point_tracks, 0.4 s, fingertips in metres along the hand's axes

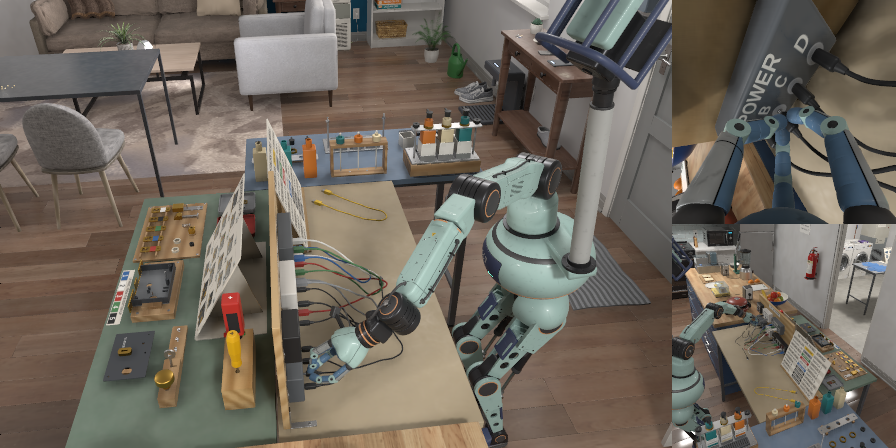R -53 341 1313, -76 58 31, 64 59 49, 5, tips 0 -4 144, 13 5 147, -11 5 147. Base. Camera 1965, -2 -82 -57
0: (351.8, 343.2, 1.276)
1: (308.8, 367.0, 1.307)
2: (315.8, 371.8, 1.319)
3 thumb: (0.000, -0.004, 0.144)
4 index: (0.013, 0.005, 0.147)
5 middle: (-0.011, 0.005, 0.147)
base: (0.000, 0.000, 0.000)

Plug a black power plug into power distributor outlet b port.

0: (362.6, 341.4, 1.277)
1: (318.4, 364.5, 1.306)
2: (327.2, 370.8, 1.321)
3 thumb: (0.000, -0.008, 0.144)
4 index: (0.016, 0.007, 0.147)
5 middle: (-0.014, 0.007, 0.147)
